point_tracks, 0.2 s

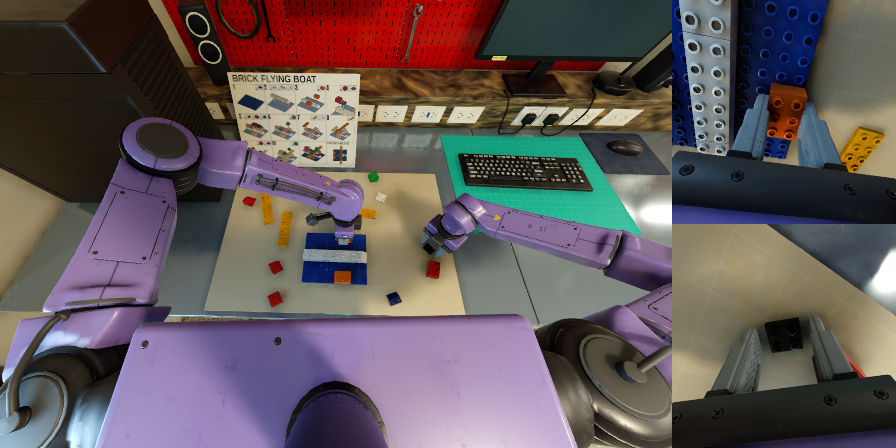R 296 70 702, 0 45 89, 65 68 -35, 47. L 24 37 706, 0 45 89, 4 -89 45, 30. Base. Head -1 63. Camera 684, 0 -45 -89
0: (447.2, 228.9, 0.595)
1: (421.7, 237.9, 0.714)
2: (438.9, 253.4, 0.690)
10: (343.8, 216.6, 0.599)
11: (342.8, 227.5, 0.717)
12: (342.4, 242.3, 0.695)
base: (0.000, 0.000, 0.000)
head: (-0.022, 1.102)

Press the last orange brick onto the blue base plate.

0: (447.0, 229.1, 0.596)
1: (421.5, 238.0, 0.715)
2: (438.7, 253.5, 0.692)
10: (343.8, 216.6, 0.599)
11: (342.7, 231.9, 0.710)
12: (342.6, 237.8, 0.701)
head: (-0.022, 1.100)
